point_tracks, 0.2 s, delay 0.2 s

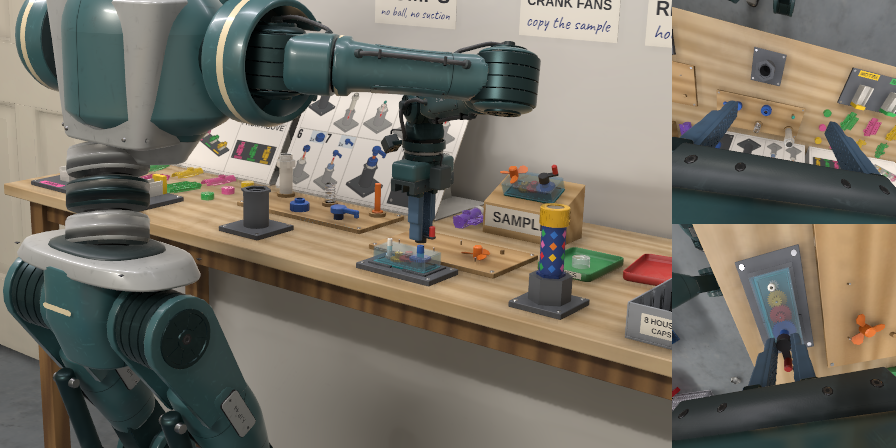R 139 11 1830, -1 97 26, 64 -19 74, 18. L -179 -294 2063, -1 97 26, -77 -18 62, 110. Base. Camera 562, 1 -97 -26
0: (422.5, 158.0, 1.800)
1: (413.2, 232.3, 1.816)
2: (426.7, 227.8, 1.845)
10: (237.1, -3.1, 2.032)
11: (213.0, 60.1, 2.103)
12: (263.4, 66.4, 2.023)
base: (0.000, 0.000, 0.000)

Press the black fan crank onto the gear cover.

0: (422.5, 162.3, 1.802)
1: (416.4, 235.4, 1.825)
2: (423.6, 233.0, 1.840)
10: (237.1, -3.1, 2.032)
11: (213.1, 60.1, 2.103)
12: (263.4, 66.4, 2.023)
